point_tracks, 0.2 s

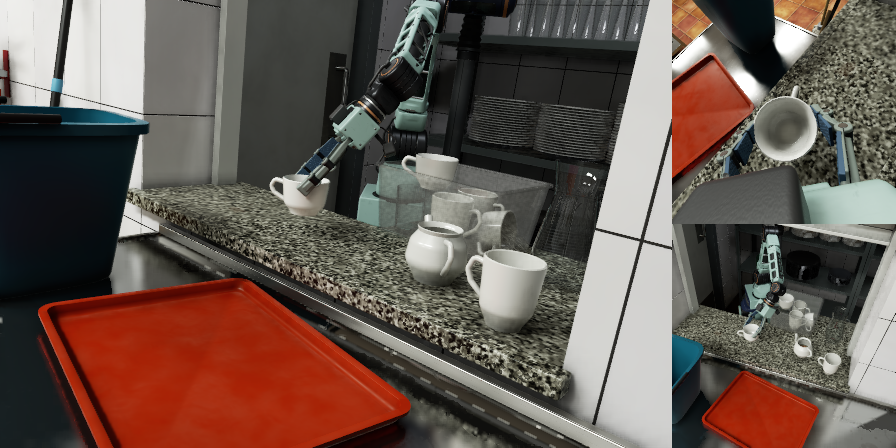R -66 -85 1136, -69 72 9, -16 -27 95, 90. Camera 334, 11 -96 -26
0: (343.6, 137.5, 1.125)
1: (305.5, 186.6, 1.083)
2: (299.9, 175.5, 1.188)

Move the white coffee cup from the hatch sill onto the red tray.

0: (341.7, 136.5, 1.101)
1: (304.7, 186.7, 1.062)
2: (296.2, 176.5, 1.151)
